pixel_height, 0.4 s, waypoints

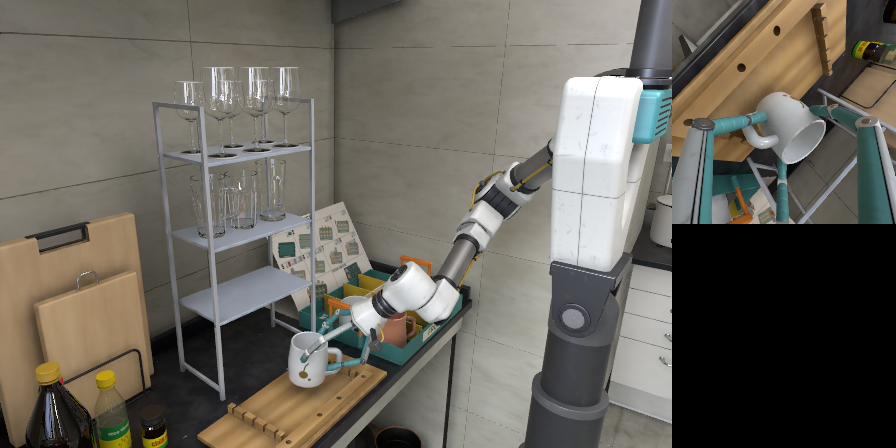R -36 643 1000, -67 72 20, -69 -70 20, 81, tips 0 -36 199, 46 23 200, -47 23 199. Base. Camera 746, 0 31 95, 100 -1 0

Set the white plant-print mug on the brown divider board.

R318357096499500498485t500500500i456495491m546496492 B500500500
